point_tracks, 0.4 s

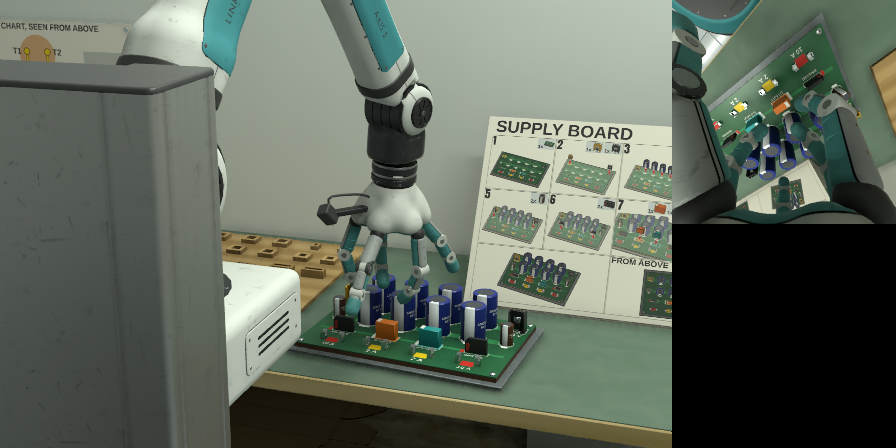R 69 82 1462, -4 93 38, 42 -33 85, 146, tips 0 -117 129, 33 -11 149, 10 13 146, -64 88 136, -28 -9 150. Base. Camera 607, -1 -96 -30
0: (391.1, 201.0, 1.417)
1: (361.3, 306.8, 1.392)
2: (407.5, 261.4, 1.532)
3: (0.000, -0.117, 0.129)
4: (0.033, -0.011, 0.149)
5: (0.010, 0.013, 0.146)
6: (-0.064, 0.088, 0.136)
7: (-0.028, -0.009, 0.150)
base: (0.000, 0.000, 0.000)

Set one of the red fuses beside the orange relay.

0: (369.2, 193.8, 1.435)
1: (334.8, 298.7, 1.408)
2: (391.9, 253.5, 1.553)
3: (0.000, -0.123, 0.124)
4: (0.029, -0.010, 0.146)
6: (-0.069, 0.094, 0.130)
7: (-0.015, -0.005, 0.147)
